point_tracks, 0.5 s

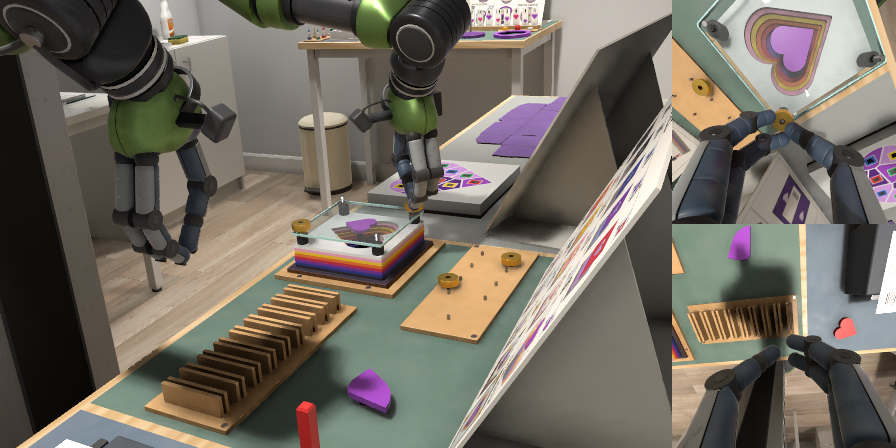R -141 16 670, 9 93 36, -49 35 -80, 7, tips 0 -13 145, 12 11 146, -12 11 146. L 107 -40 1005, 10 94 34, -33 -29 90, 1, tips 0 9 142, 12 -17 146, -12 0 141. Base. Camera 414, -8 -93 -36
0: (153.6, 108.6, 0.627)
1: (186.6, 235.4, 0.680)
2: (166.9, 246.5, 0.659)
3: (0.000, -0.013, 0.145)
4: (0.012, 0.011, 0.146)
5: (-0.012, 0.011, 0.146)
10: (409.4, 104.5, 0.964)
11: (411.7, 191.1, 1.014)
12: (418.4, 195.1, 0.995)
13: (0.000, 0.009, 0.142)
14: (0.012, -0.017, 0.146)
15: (-0.012, 0.000, 0.141)
base: (0.000, 0.000, 0.000)

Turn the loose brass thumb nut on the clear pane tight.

0: (153.1, 108.4, 0.626)
1: (186.3, 235.2, 0.680)
2: (166.5, 246.4, 0.659)
3: (0.000, -0.012, 0.145)
4: (0.012, 0.010, 0.146)
5: (-0.012, 0.010, 0.146)
10: (401.0, 101.2, 0.968)
11: (403.0, 186.2, 1.029)
12: (421.2, 194.4, 0.977)
13: (0.000, 0.025, 0.146)
14: (0.012, -0.024, 0.147)
15: (-0.012, -0.032, 0.148)
